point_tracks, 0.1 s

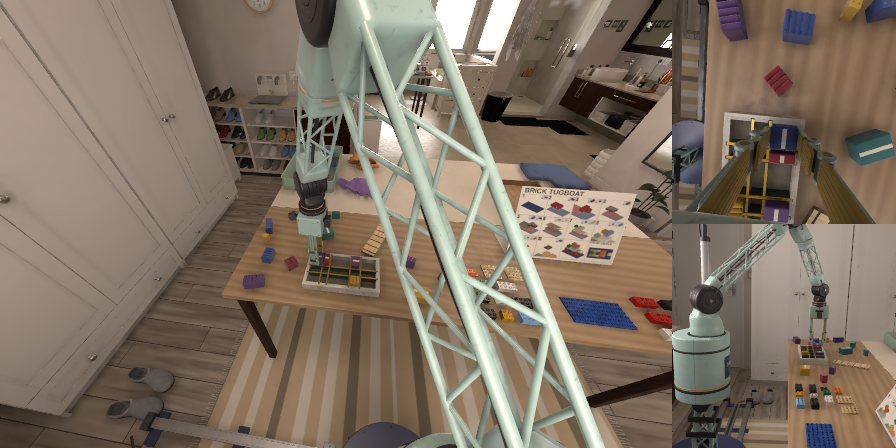R -78 122 925, 0 74 68, 17 -67 73, 52. Base. Camera 783, 0 -74 -67
0: (313.9, 232.1, 0.844)
1: (313.8, 260.0, 0.899)
2: (317.8, 246.6, 0.951)
base: (0.000, 0.000, 0.000)

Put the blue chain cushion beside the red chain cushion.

0: (314.0, 232.9, 0.846)
1: (314.1, 259.8, 0.905)
2: (317.6, 248.0, 0.950)
